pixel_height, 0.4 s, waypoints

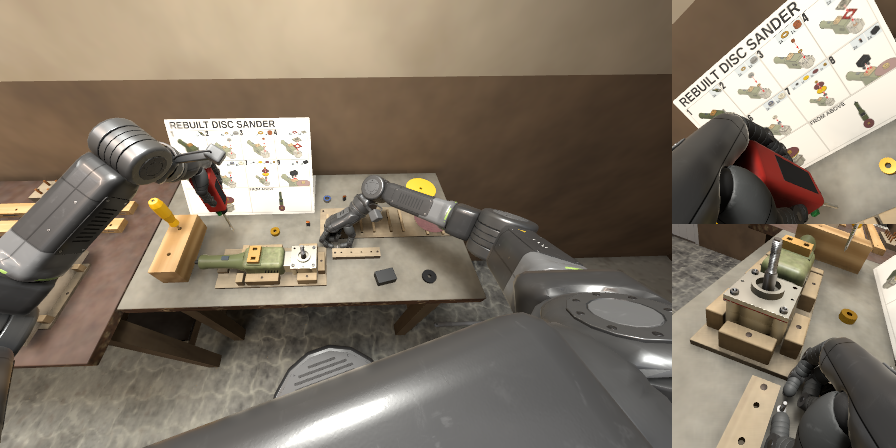R 4 639 371, -4 93 -38, -100 -5 -1, 7, tips 18 31 107, 18 63 108, 6 44 74, -10 40 66, -21 39 59. L -286 409 387, 0 100 0, 11 0 -99, 36, tips 15 -20 124, 20 -71 126, 4 -71 125, -12 -70 120, -28 -67 109. Base. Head -17 53. Camera 641, 0 81 59, 100 0 0

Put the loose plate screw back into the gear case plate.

R336248000500500500493t500505500i501494500m500500500r500500500l501500499 L213192233500500500485t502463487i500520494m500510497r501506498 B500500500
